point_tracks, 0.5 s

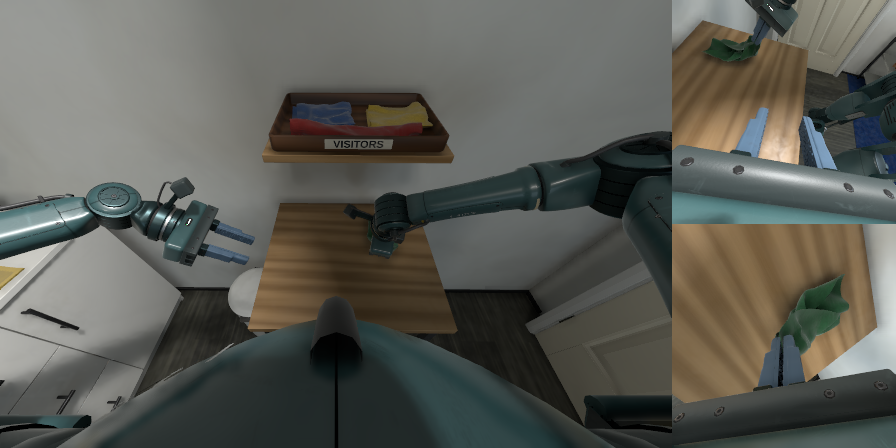R 117 49 605, 7 33 94, 23 -92 31, 2. L -185 50 453, 82 38 43, 1 74 -68, 39. Base. Head 0 48. Camera 597, 0 -67 -74
0: (384.5, 227.5, 0.492)
1: (377.5, 245.2, 0.601)
2: (378.9, 237.5, 0.608)
10: (177.2, 225.8, 0.402)
11: (239.7, 260.3, 0.434)
12: (247.4, 236.7, 0.473)
base: (0.000, 0.000, 0.000)
head: (0.001, 0.838)

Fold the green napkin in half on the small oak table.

0: (391.3, 226.8, 0.432)
1: (373.3, 251.5, 0.535)
2: (373.5, 242.5, 0.545)
10: (177.2, 225.8, 0.402)
11: (239.8, 260.3, 0.434)
12: (247.4, 236.7, 0.473)
head: (0.003, 0.836)
